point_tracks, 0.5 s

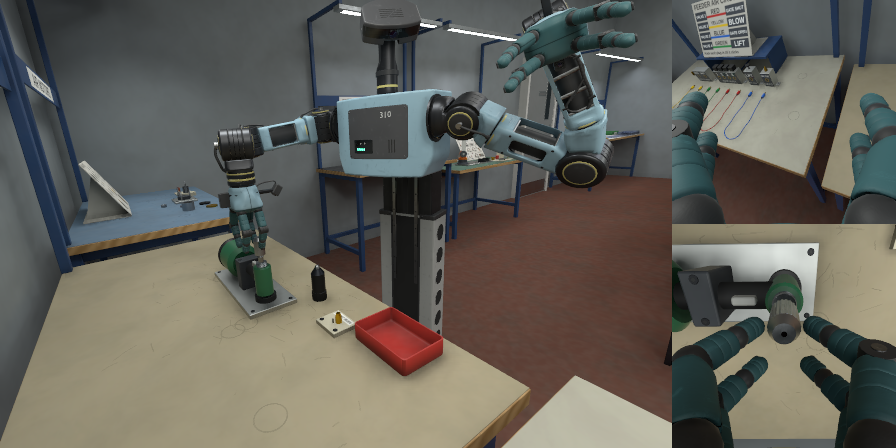R -197 43 755, 6 96 28, 55 20 -81, 29, tips 18 -22 131, 19 23 131, -19 22 131, -19 -22 131. L 302 -232 441, -38 58 -72, -79 19 58, 112, tips 19 66 131, 19 -66 131, -19 -66 131, -19 66 131. Base. Camera 399, -6 -96 -27
0: (242.0, 190.4, 0.722)
1: (245.8, 239.2, 0.775)
2: (253.1, 244.4, 0.735)
3: (0.018, -0.022, 0.131)
4: (0.019, 0.023, 0.131)
5: (-0.019, 0.022, 0.131)
6: (-0.019, -0.022, 0.131)
10: (551.5, 35.2, 0.527)
11: (505.9, 73.1, 0.479)
12: (623.2, 24.0, 0.403)
13: (0.019, 0.066, 0.131)
14: (0.019, -0.066, 0.131)
15: (-0.019, -0.066, 0.131)
16: (-0.019, 0.066, 0.131)
base: (0.000, 0.000, 0.000)

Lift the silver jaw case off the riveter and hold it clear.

0: (245.4, 188.9, 0.744)
1: (260.7, 236.0, 0.795)
2: (243.9, 242.0, 0.759)
4: (0.019, 0.022, 0.131)
5: (-0.019, 0.021, 0.131)
10: (551.3, 35.2, 0.527)
11: (505.7, 73.0, 0.479)
12: (622.9, 23.8, 0.403)
